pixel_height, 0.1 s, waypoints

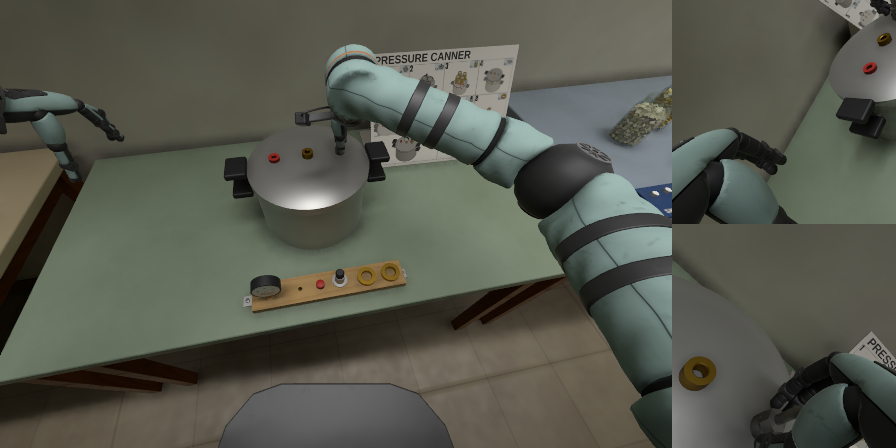R 10 363 464, 1 100 1, -3 -1 100, 22, tips 12 22 105, 18 56 105, 3 57 105. L -361 264 314, 0 100 0, -17 0 -99, 79, tips 13 6 105, 18 -85 106, 3 -85 105. Base. Head 0 45. Camera 576, 0 82 57, 100 0 0

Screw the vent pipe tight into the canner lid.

R340142214500475501499t500500500i500499500m500500500 L094152311500500500501t500502499i500500500m500500500 B500501499 E497502
